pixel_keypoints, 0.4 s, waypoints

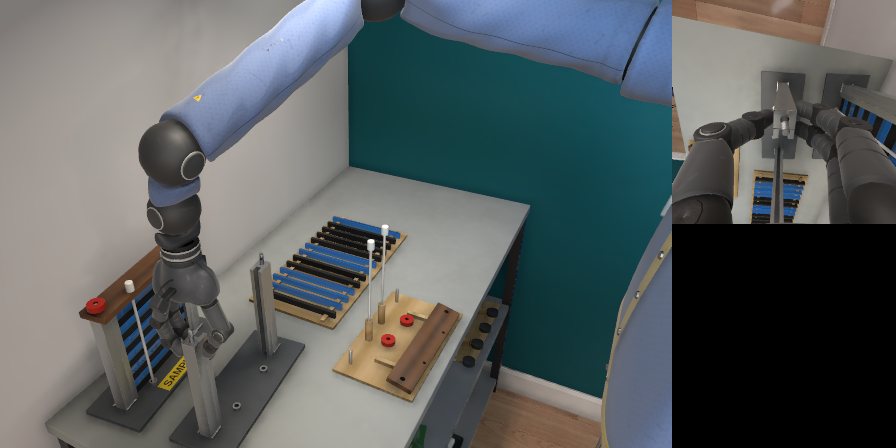R -237 203 993, 0 86 52, -92 -20 33, 24, tips 0 -24 176, 15 22 178, -15 22 178. Base. Camera 907, -2 -86 -52

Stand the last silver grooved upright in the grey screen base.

R351593501374684498347671502t500493500i500506500m500507500 B500500500
